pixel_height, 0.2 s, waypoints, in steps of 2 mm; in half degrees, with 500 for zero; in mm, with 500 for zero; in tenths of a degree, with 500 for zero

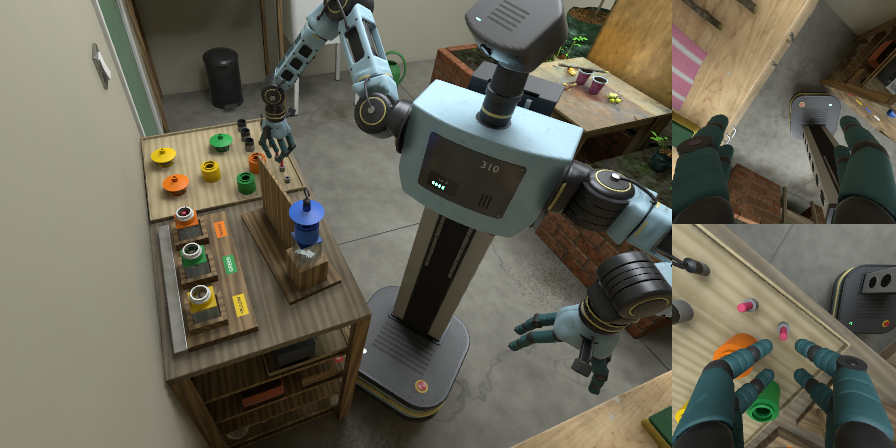R -142 800 1027, 0 100 0, 85 0 -52, 22, tips 18 -19 131, 19 19 131, -19 19 131, -19 -19 131. L 413 639 295, 0 100 0, -84 0 54, 112, tips 19 66 131, 19 -66 131, -19 -66 131, -19 66 131. Base. Camera 1708, 4 74 68, 100 -5 0

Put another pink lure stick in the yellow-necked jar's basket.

R277154451501500500500t500499500i500500500m500501500r500500500 B500500500
